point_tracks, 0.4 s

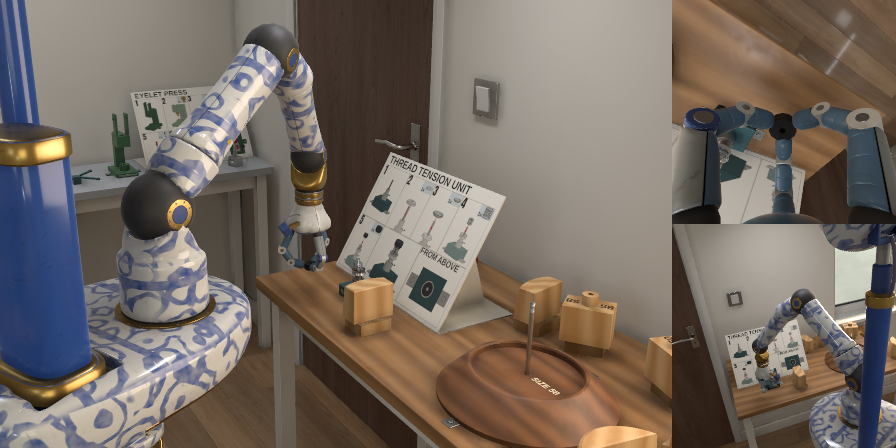R -57 95 1732, 0 95 33, -48 -29 83, 21, tips 0 -19 132, 16 9 132, -16 9 132. Base. Camera 719, 0 -95 -32
0: (308.1, 214.3, 1.693)
1: (313.0, 270.2, 1.715)
2: (304.3, 263.8, 1.749)
3: (0.000, -0.019, 0.132)
4: (0.016, 0.009, 0.132)
5: (-0.016, 0.009, 0.132)
base: (0.000, 0.000, 0.000)

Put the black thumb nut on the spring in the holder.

0: (322.6, 198.8, 1.684)
1: (328.2, 252.8, 1.719)
2: (316.3, 251.5, 1.726)
3: (0.000, -0.016, 0.130)
4: (0.010, 0.005, 0.128)
5: (-0.011, 0.006, 0.129)
